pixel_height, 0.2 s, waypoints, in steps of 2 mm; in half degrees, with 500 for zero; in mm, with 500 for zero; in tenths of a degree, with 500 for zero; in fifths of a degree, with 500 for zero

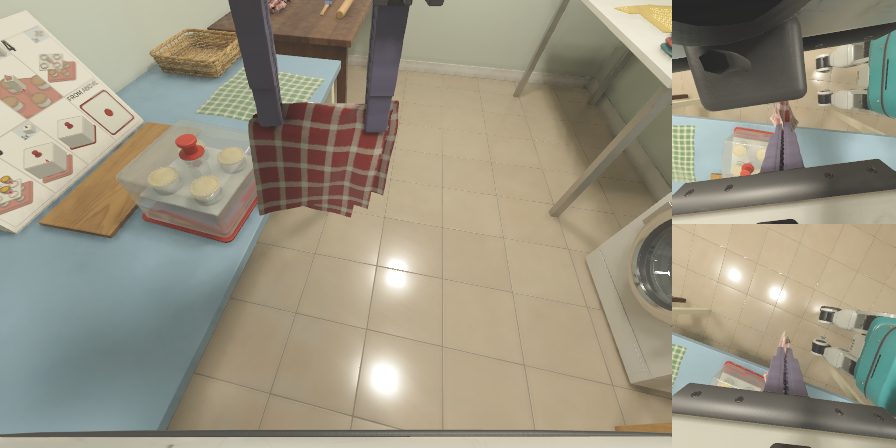R 44 177 290, -1 100 0, 2 0 -100, 3. L -72 168 289, -1 100 0, 2 0 -100, 3. Base. Head 0 52. Camera 1297, 0 79 62, 100 0 0

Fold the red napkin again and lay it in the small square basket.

R375116560500500500502 L269109565500500500497 B494500453 E499500
